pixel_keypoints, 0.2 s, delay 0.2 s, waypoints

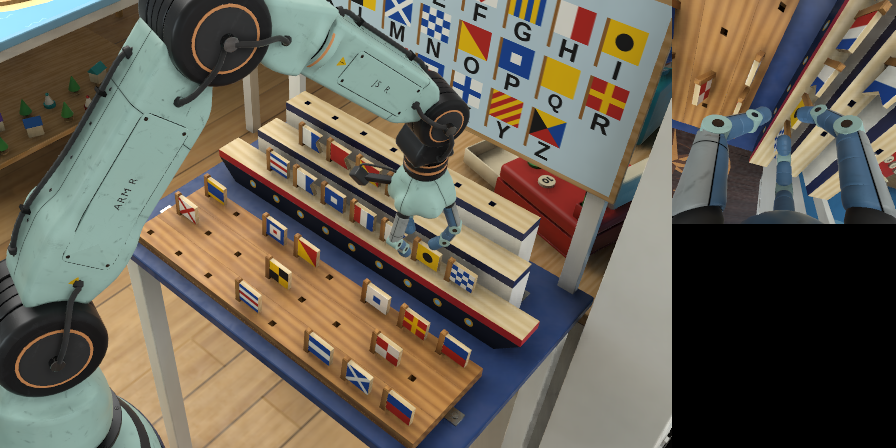R 120 22 1178, 0 67 75, 67 -55 49, 35, tips 0 -25 146, 22 13 147, -22 13 146. Base. Camera 1733, 2 -72 -69

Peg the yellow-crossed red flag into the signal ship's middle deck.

R591518481574616479595588479t500500500i500500500m500500500 B500500500
